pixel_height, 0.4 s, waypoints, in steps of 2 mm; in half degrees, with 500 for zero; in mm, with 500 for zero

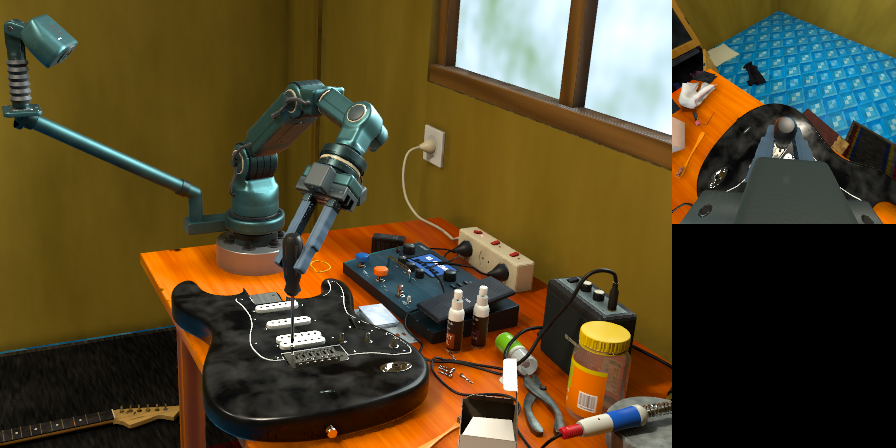R -46 447 1087, -40 72 -57, -81 0 58, 23. Camera 1359, 1 34 94, 100 -3 0

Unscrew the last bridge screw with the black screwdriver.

R291262454500501500477
